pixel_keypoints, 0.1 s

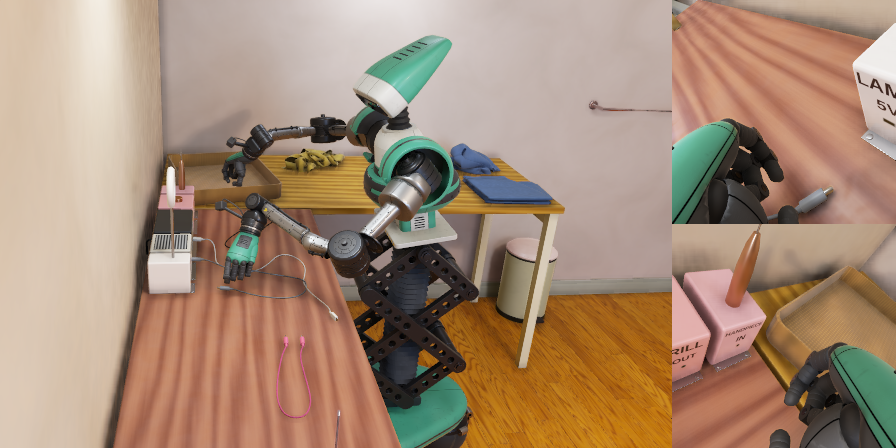R -353 -130 2234, -19 94 28, -65 -33 69, 12, tips 17 28 106, 18 66 108, 6 44 74, -10 40 66, -21 39 59. L -290 154 1817, -24 89 39, 14 -37 92, 11, tips 17 -28 106, 18 -66 107, 6 -43 74, -10 -40 67, -21 -39 59. Base. Camera 893, 7 -92 -38

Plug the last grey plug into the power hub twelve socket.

R401390500397442501394440498t500500500i499500500m500500500r500500500l500500499 L401526501396579503391588499t500500500i500500500m500500501r500500500l500500500 B500500500
